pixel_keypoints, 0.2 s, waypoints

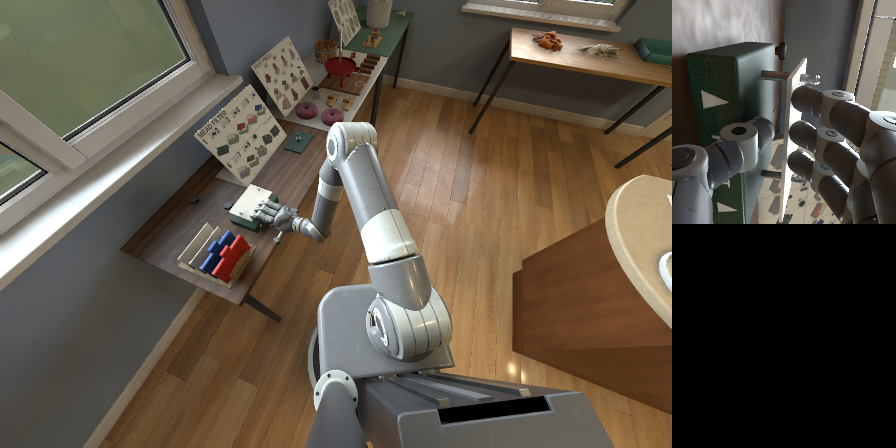R -316 -42 937, -91 -24 33, -15 -56 -82, 11, tips 0 -20 176, 30 14 177, 0 14 177, -30 15 177. Base. Camera 1605, 0 -51 -86

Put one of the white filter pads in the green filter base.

R450495499429489504424480493t500501500i500500500m500500500r500501500 B500500500
